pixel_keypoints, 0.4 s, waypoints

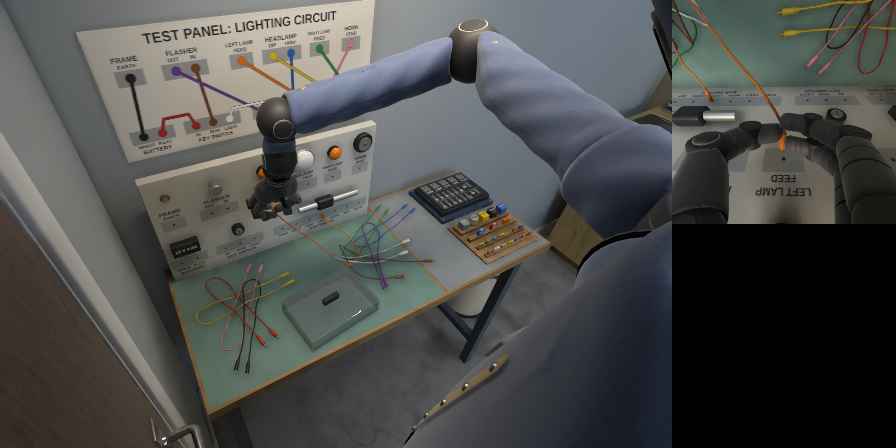R -178 -37 1081, -20 41 89, -91 26 -32, 0, tips 0 -13 159, 15 4 160, -15 12 160. Base. Camera 912, 3 -74 -68

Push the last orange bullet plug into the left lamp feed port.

R438449508439477507433480507t500511493i500492495m500490495 B500500500
